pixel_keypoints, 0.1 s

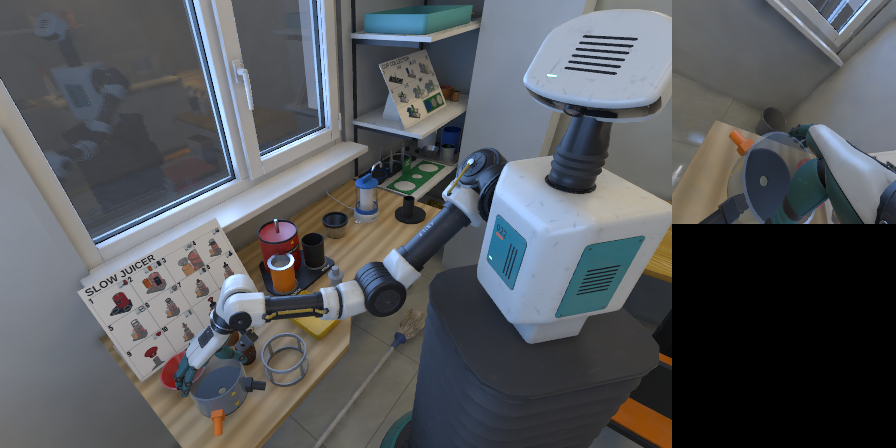R -283 356 813, 5 82 57, -84 34 -42, 96, tips 15 -24 117, 22 116 119, 4 116 120, -13 113 118, -28 106 101. Base. Camera 884, -5 -82 -57

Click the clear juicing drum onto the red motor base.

R360637490398670491348707490t498512504i499485505m500494501r501494502l500502499 B500500500
